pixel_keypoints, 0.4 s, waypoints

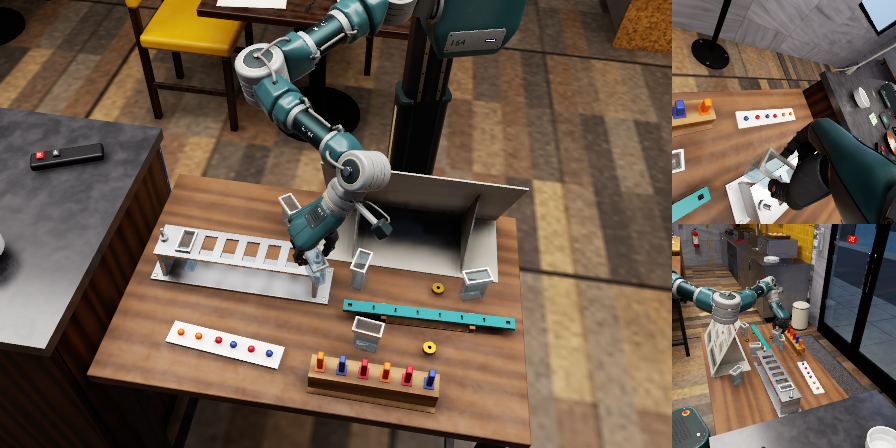R -42 62 1140, -1 51 86, -89 39 -24, 17, tips 15 24 124, 15 66 125, 7 45 63, -10 42 56, -22 42 51. Base. Camera 1099, 4 -66 -75

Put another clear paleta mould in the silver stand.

R390462521412507517402508526t501512498i502490497m500500500r500500501l500500500 B500500500
